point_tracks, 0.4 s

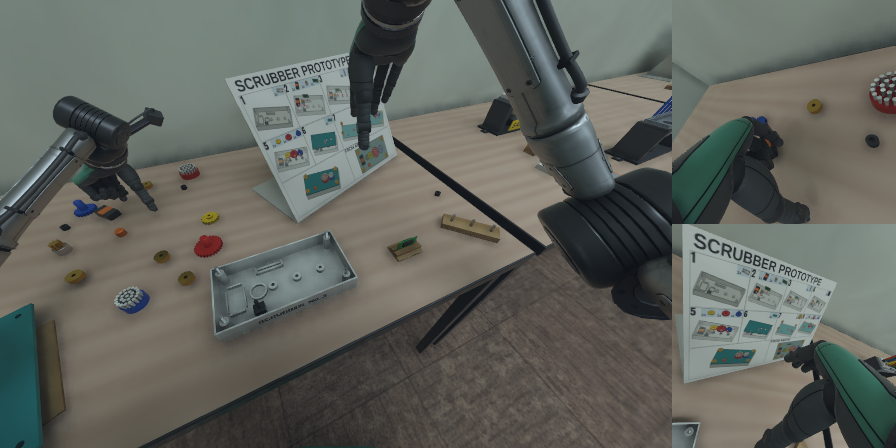R 38 -155 346, 0 69 72, 0 -72 69, 96, tips 15 -12 123, 21 106 124, 4 106 125, -13 107 122, -28 104 102. L -462 -53 517, 0 70 72, 94 25 -24, 55, tips 15 1 124, 15 -94 126, 6 -44 74, -10 -40 66, -22 -39 60. Base. Head 0 26. Camera 372, 0 -69 -72
0: (368.2, 17.1, 0.260)
1: (363.0, 139.8, 0.306)
2: (357.1, 108.6, 0.386)
3: (0.015, -0.012, 0.123)
4: (0.021, 0.106, 0.124)
5: (0.004, 0.106, 0.125)
6: (-0.013, 0.107, 0.122)
7: (-0.028, 0.104, 0.102)
10: (95.3, 151.9, 0.431)
11: (146.9, 203.8, 0.508)
12: (123.4, 196.4, 0.526)
13: (0.015, 0.001, 0.124)
14: (0.015, -0.094, 0.126)
15: (0.006, -0.044, 0.074)
16: (-0.010, -0.040, 0.066)
17: (-0.022, -0.039, 0.060)
base: (0.000, 0.000, 0.000)
head: (0.000, 0.448)

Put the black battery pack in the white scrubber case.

0: (368.0, 17.1, 0.260)
1: (362.9, 139.7, 0.306)
2: (357.0, 108.6, 0.386)
10: (57.0, 137.5, 0.403)
11: (117.8, 194.8, 0.480)
12: (94.7, 187.2, 0.499)
13: (0.015, 0.001, 0.125)
15: (0.006, -0.044, 0.075)
17: (-0.021, -0.039, 0.060)
